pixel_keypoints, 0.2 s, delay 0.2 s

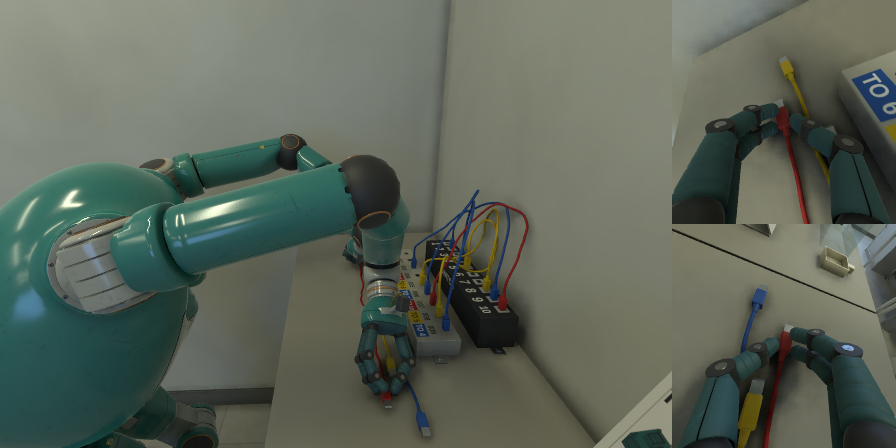R 86 268 618, -2 84 -55, -92 -23 -32, 11, tips 0 -14 145, 12 14 146, -12 14 146. L 72 102 1089, -2 33 94, 92 37 -11, 11, tips 0 15 145, 12 -14 146, -12 -14 146. Base. Camera 479, -1 -94 -33

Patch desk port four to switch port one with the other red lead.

R547635502557740501543738503t500500500i500494500m500501500 L527536501527554502519549501t500500501i500506500m500500500
